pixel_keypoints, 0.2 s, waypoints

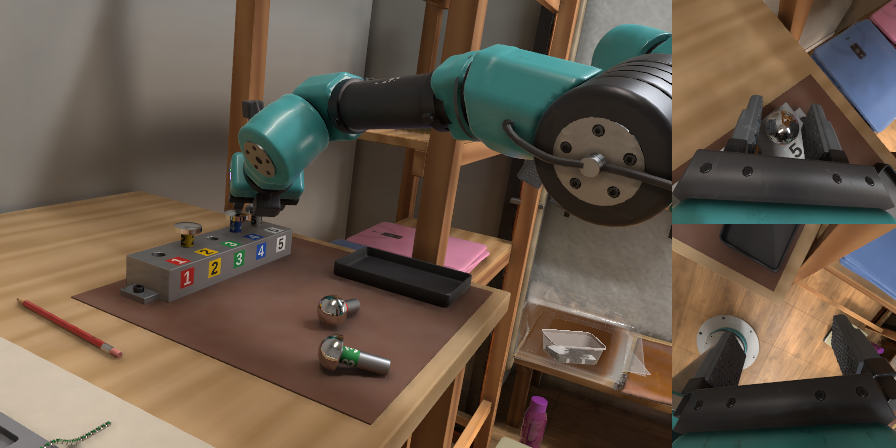R 288 -49 780, -48 83 29, -12 -38 92, 94. L -117 -35 851, -28 34 90, 96 3 29, 45. Camera 281, 11 -96 -26

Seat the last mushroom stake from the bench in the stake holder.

R764328500 L435393494447449496396445493
